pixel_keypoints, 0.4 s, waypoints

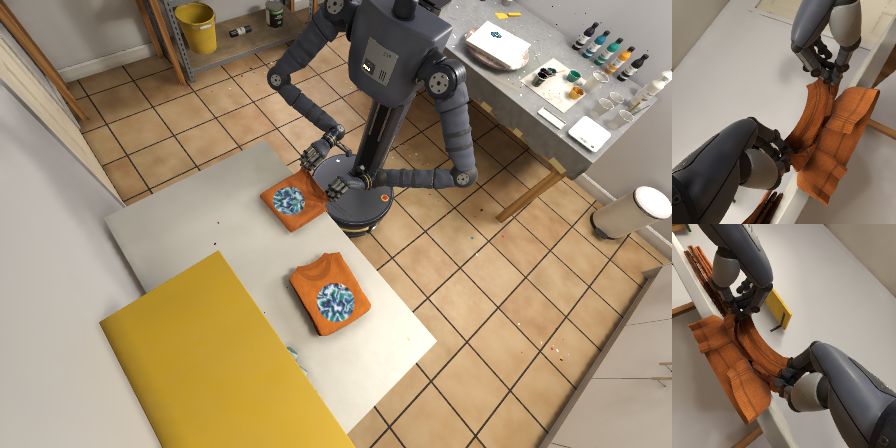R -116 -223 1229, -71 70 11, 8 23 -97, 0, tips 13 48 121, 22 52 125, 3 57 126, -13 56 122, -30 58 110. L -22 -104 1185, -70 70 11, 54 43 73, 0, tips 16 -50 119, 23 -61 126, 3 -55 124, -13 -56 122, -28 -58 110. Base. Camera 1040, 13 -44 -89

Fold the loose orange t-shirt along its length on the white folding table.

R491384500471416512471418491t502478503i499515500m501511499r501511499l501511500 L515426501497463510490454494t499525506i497494499m501487501r500489500l501489500 B500500500
